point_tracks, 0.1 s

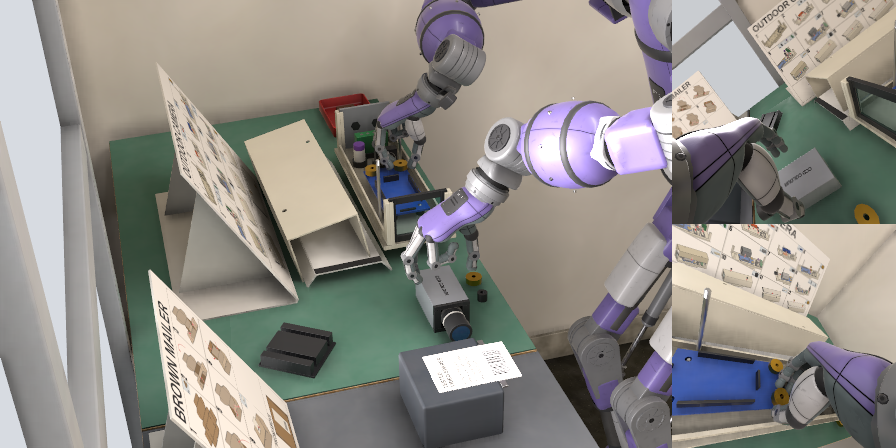R 115 -112 1903, 7 84 53, -95 -10 29, 22, tips 14 27 124, 24 64 125, 6 64 125, -10 42 56. L 162 66 1604, 6 85 53, 97 -17 16, 70, tips 15 -4 125, 24 -89 126, 7 -90 125, -10 -41 66. Base. Camera 959, -6 -85 -53
0: (397.0, 99.2, 1.839)
1: (410.9, 161.1, 1.897)
2: (388.1, 159.1, 1.909)
3: (0.014, 0.027, 0.124)
4: (0.024, 0.064, 0.125)
5: (0.006, 0.064, 0.125)
6: (-0.010, 0.042, 0.056)
10: (442.1, 198.3, 1.540)
11: (471.5, 261.3, 1.611)
12: (414.0, 272.0, 1.597)
13: (0.015, -0.004, 0.125)
14: (0.024, -0.089, 0.126)
15: (0.007, -0.090, 0.125)
16: (-0.010, -0.041, 0.066)
base: (0.000, 0.000, 0.000)

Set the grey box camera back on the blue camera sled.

0: (397.1, 99.3, 1.839)
1: (412.5, 158.5, 1.905)
2: (386.4, 161.7, 1.902)
3: (0.015, 0.025, 0.124)
4: (0.024, 0.067, 0.125)
5: (0.006, 0.067, 0.125)
10: (442.3, 198.2, 1.540)
11: (471.7, 261.2, 1.611)
12: (414.2, 272.0, 1.597)
